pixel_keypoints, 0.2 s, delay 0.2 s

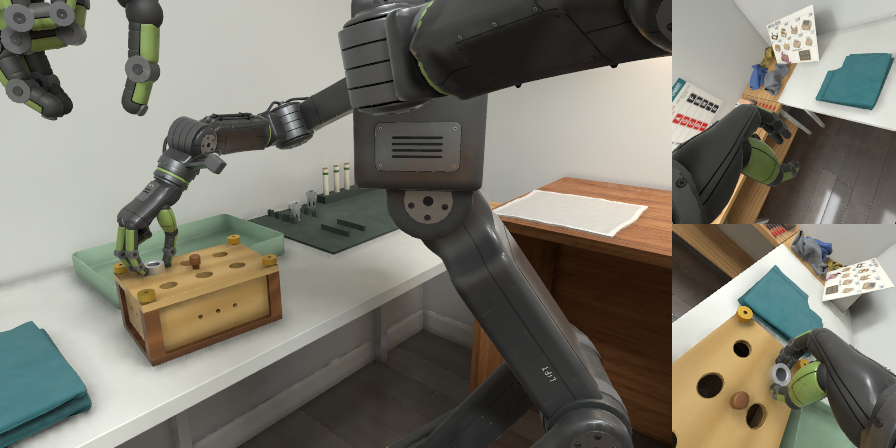R -307 67 826, 2 95 32, -72 23 -66, 27, tips 15 25 124, 24 66 125, 6 67 125, -10 43 56, -22 41 51. L -159 -85 322, 2 95 31, 99 -6 11, 34, tips 15 -22 125, 24 -71 125, 6 -71 125, -10 -40 66, -21 -39 59. Base. Camera 1192, -3 -95 -31

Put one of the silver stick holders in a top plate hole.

R308455500333551503302565497t500495500i500505500m500505500r500500500l500500500 L222080500296304499219308501t501500500i500500500m500500500r500500500l500500500 B500500500
